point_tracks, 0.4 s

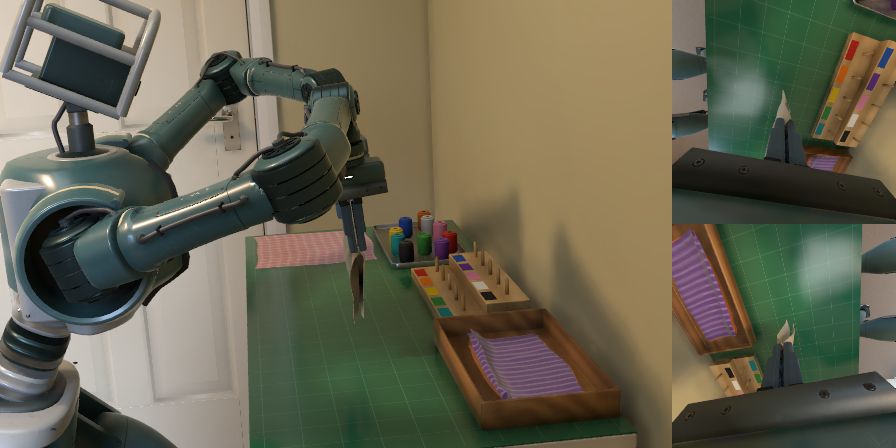R 31 29 1439, 16 95 26, -98 18 -5, 2. L 13 -24 1645, 16 95 26, 98 -18 5, 2. Base. Camera 582, -6 -97 -25
0: (343.1, 164.2, 1.408)
1: (363.3, 240.8, 1.440)
2: (348.7, 243.5, 1.439)
10: (331.6, 140.6, 1.614)
11: (349.1, 208.0, 1.646)
12: (336.5, 210.3, 1.645)
base: (0.000, 0.000, 0.000)

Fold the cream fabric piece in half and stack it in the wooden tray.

0: (342.8, 164.2, 1.408)
1: (362.4, 240.9, 1.440)
2: (349.3, 243.3, 1.439)
10: (331.6, 140.6, 1.614)
11: (348.5, 208.1, 1.646)
12: (337.0, 210.2, 1.645)
base: (0.000, -0.052, 0.000)
